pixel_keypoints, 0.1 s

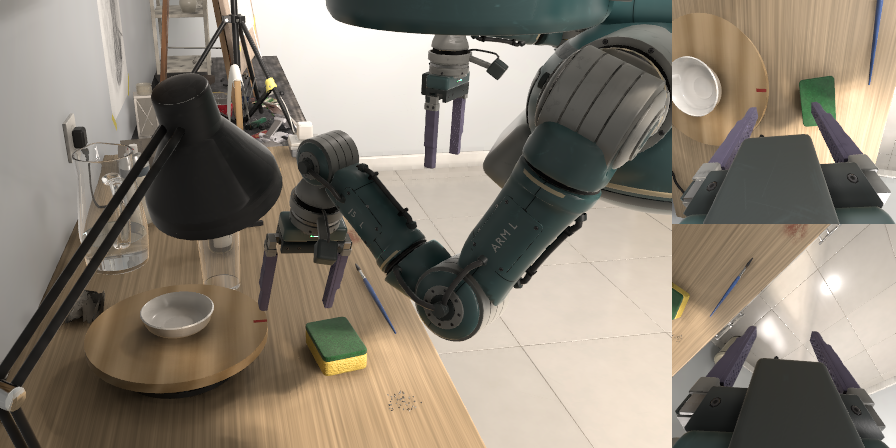R 182 -120 1153, 0 91 41, 58 -33 74, 80. L -54 103 929, -19 79 58, 95 0 32, 80. Camera 580, 0 -91 -41

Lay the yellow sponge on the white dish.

R610289500591405500618383500 L503532490525617500456633501
